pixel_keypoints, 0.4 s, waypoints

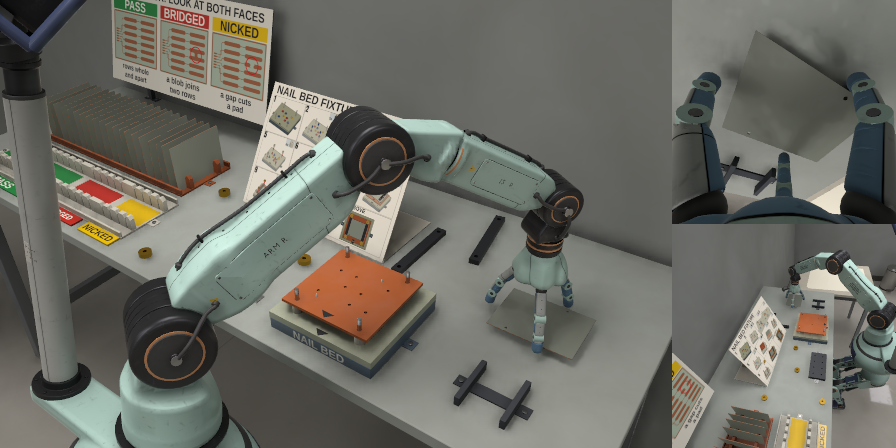R 359 164 1198, 4 82 57, 79 32 -52, 142, tips 0 -82 147, 71 41 147, -71 41 147. Base. Camera 853, -4 -83 -56

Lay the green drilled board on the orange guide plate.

R701560503654612502734661504t500505500i496498500m505497500 B500500500
